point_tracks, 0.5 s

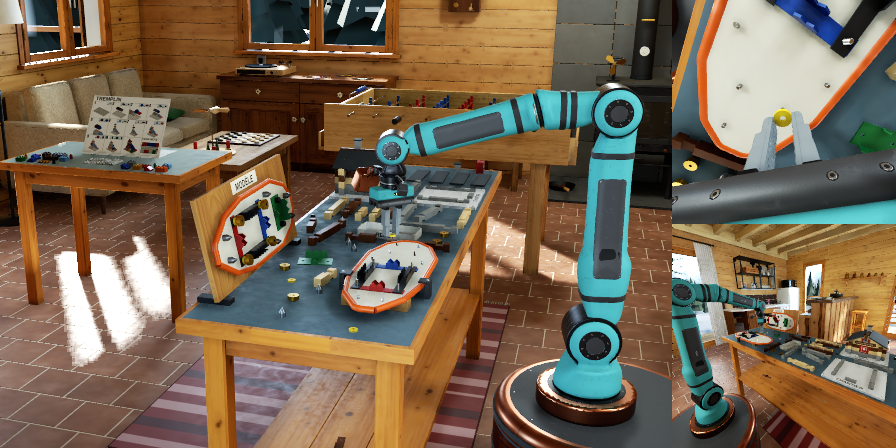R 145 18 2169, -1 96 29, -88 13 -45, 19. Base. Camera 735, 0 -96 -28
0: (391.0, 185.6, 2.133)
1: (396.0, 228.7, 2.177)
2: (383.6, 230.7, 2.160)
base: (0.000, 0.000, 0.000)

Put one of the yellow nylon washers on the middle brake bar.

0: (411.1, 196.6, 2.024)
1: (415.8, 242.3, 2.063)
2: (404.0, 243.7, 2.053)
